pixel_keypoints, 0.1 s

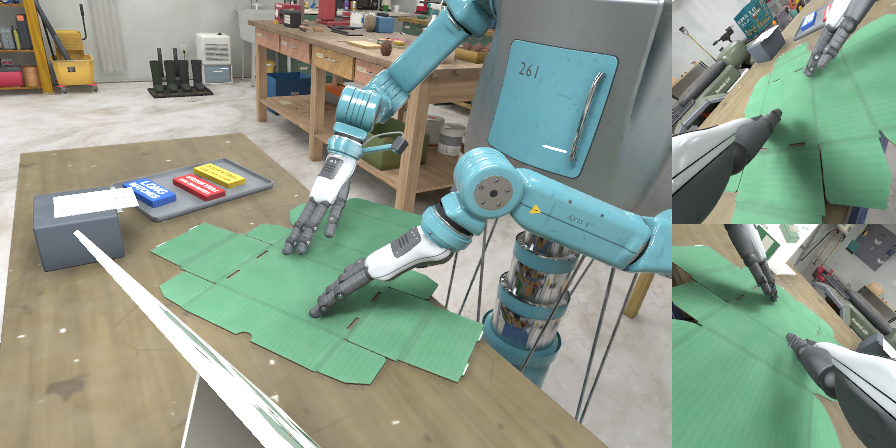R -2 17 838, 7 86 51, -64 43 -64, 31, tips 55 104 75, 27 143 97, 6 156 100. L 81 120 651, 7 85 52, 99 -10 3, 31, tips 56 -104 74, 27 -143 97, 4 -156 99. Base. Camera 404, 6 -89 -46

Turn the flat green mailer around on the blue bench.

R490429501507507507488530505i499499500m495501498 L553527509571630507545634510t500500500i500501500m507513514 B500500500
